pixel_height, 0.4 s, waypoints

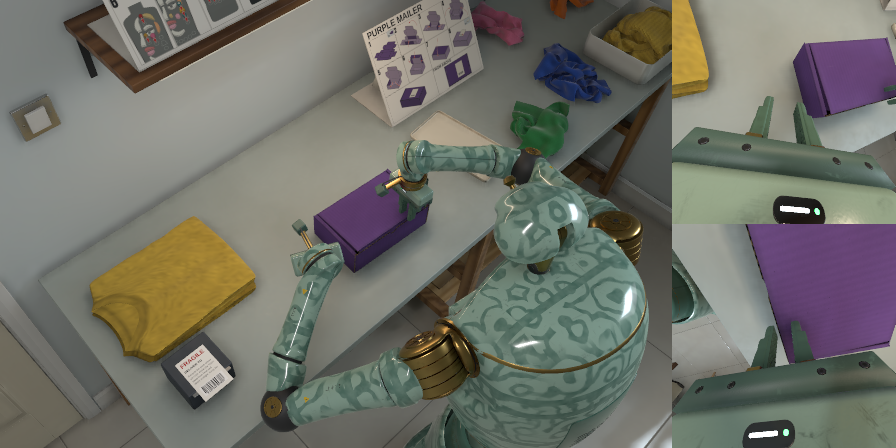R 185 1321 1027, 0 100 0, -63 0 78, 21. L -48 1272 862, -8 76 64, 96 -11 25, 30. Base. Camera 1422, 0 80 60, 100 0 0

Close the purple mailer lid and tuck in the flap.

R405213093490501492500 L314253150 B500500500
